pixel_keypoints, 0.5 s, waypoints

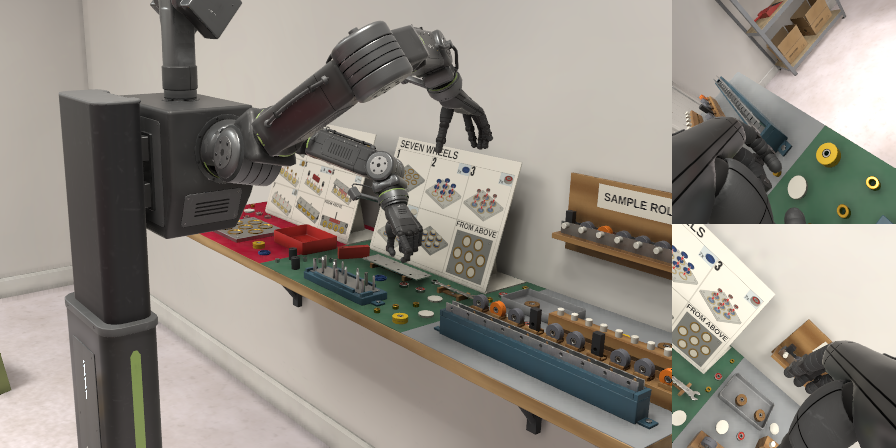R 233 -150 1573, -1 96 27, 81 -15 57, 81, tips 13 -10 103, 18 89 104, 3 90 105, -11 90 102, -24 88 86. L 131 76 1733, -1 96 27, -40 -25 88, 21, tips 14 -16 91, 13 -63 92, 5 -36 63, -8 -34 55, -18 -33 50. Base. Camera 640, 1 -96 -27

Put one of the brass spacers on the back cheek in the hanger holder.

R623287500 L562537511556612510564622510t500500500i500500500m500500500r500500500l500500500 B500500500
